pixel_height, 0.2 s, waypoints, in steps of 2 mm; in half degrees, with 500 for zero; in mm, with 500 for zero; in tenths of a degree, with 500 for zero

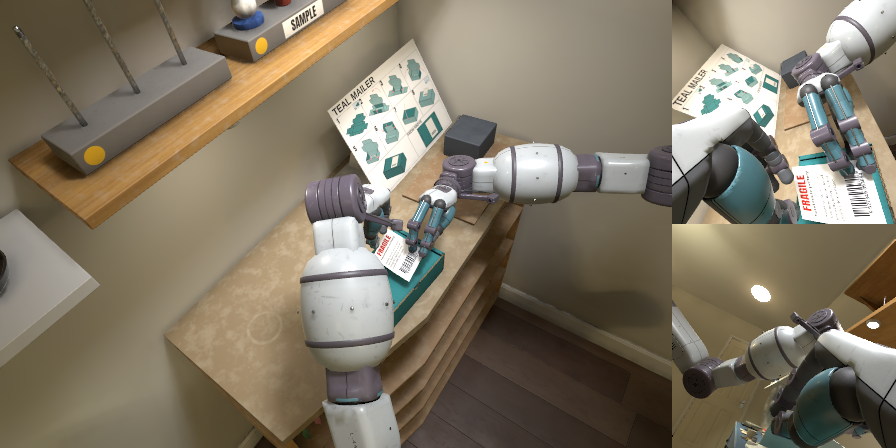R 81 723 550, -46 44 -77, -32 -89 -32, 0, tips 22 49 154, 30 64 155, 5 66 153. L -11 692 577, 1 100 2, -31 2 -95, 20, tips 21 -38 154, 29 -78 155, 6 -78 155. Base. Camera 1722, -11 74 66, 99 14 0

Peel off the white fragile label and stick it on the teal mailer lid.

R421248497497500501501t503510497i499491497m500497498 L376233515500500500501t500500500m500501500 B500500500
